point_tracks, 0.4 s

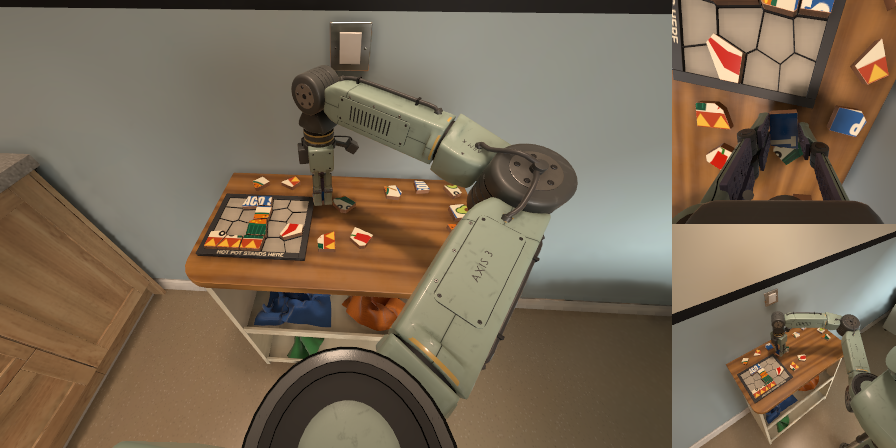R -36 -80 642, 0 67 74, -15 -73 66, 35. Base. Camera 1341, 0 -66 -75
0: (318.8, 150.1, 0.553)
1: (322.1, 198.9, 0.623)
2: (319.8, 184.9, 0.660)
base: (0.000, 0.000, 0.000)

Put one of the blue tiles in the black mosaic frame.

0: (269.6, 147.8, 0.557)
1: (277.3, 195.9, 0.630)
2: (279.8, 183.1, 0.663)
